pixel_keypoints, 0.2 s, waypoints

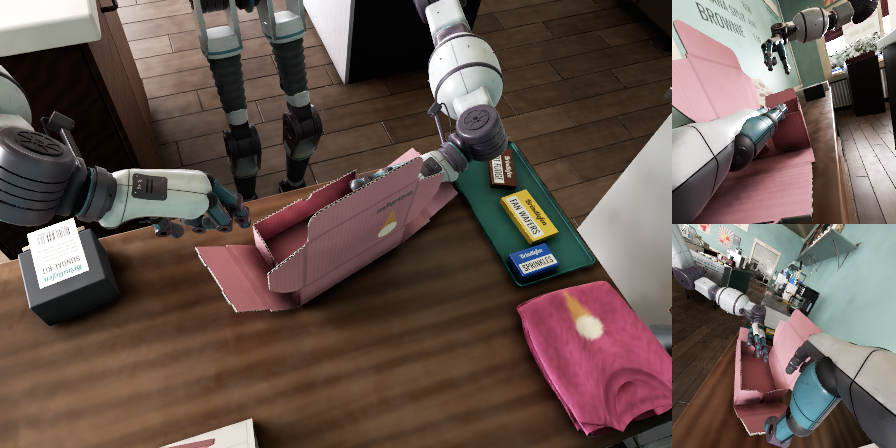R -188 2 753, 17 41 89, 98 -16 -11, 53, tips 25 9 152, 21 111 154, 9 54 92. L 81 -26 1034, -53 55 64, 57 -34 75, 34, tips 72 -128 92, 37 -177 119, 6 -189 126. Base. Camera 835, 4 -55 -84

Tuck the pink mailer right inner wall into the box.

R335444500339511502405494499t498479501i501518499m500500499 L576429505546475506532488506t499500501i500500500m497502502 B500500500
